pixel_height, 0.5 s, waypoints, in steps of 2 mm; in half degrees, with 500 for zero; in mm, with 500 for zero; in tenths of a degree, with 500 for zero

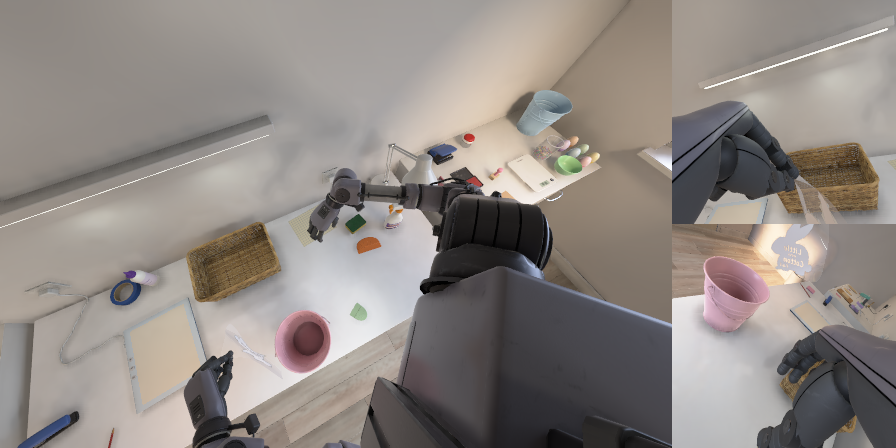R -35 774 329, -1 100 0, -70 0 -71, 60, tips 15 9 125, 24 84 126, 5 84 126, -14 84 122, -35 81 111. L -269 645 -64, -1 85 53, 69 39 -61, 0, tips 10 -41 125, 20 -47 124, 5 -44 65, -12 -42 58, -28 -39 53. Base. Camera 1819, 0 91 42, 100 0 0

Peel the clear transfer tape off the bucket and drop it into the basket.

R326230523500500500501t500500500i500500500m500500500r500500500l499504498 L227356587500501499500t506489497i499508497m500500500r500500500l500499499 B650524382
